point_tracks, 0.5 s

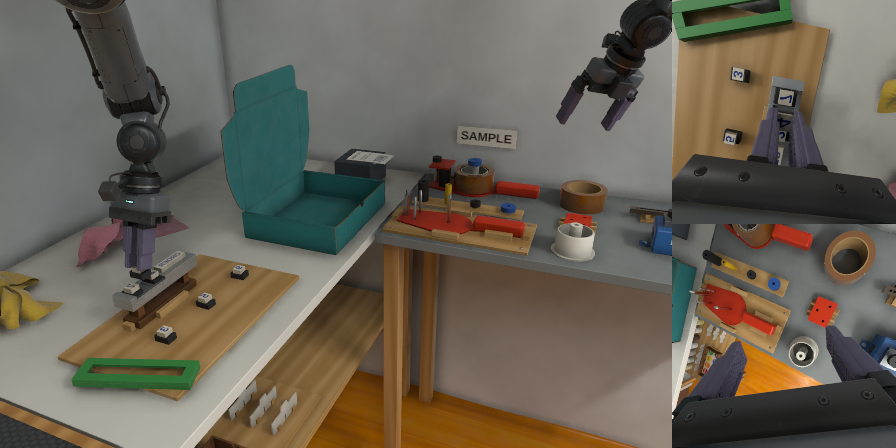R 508 -213 1159, -22 69 69, 97 9 21, 94. L -345 65 995, -9 98 16, -91 -15 40, 17. Base. Camera 593, -4 -90 -43
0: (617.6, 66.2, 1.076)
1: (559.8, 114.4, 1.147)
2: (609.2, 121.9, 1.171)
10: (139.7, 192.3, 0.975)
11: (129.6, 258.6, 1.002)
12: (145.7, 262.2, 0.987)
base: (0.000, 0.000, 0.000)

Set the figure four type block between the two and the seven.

0: (617.6, 66.2, 1.076)
1: (559.8, 114.5, 1.147)
2: (609.2, 121.9, 1.170)
10: (141.2, 201.8, 0.982)
11: (134.7, 268.3, 1.005)
12: (143.4, 270.3, 0.997)
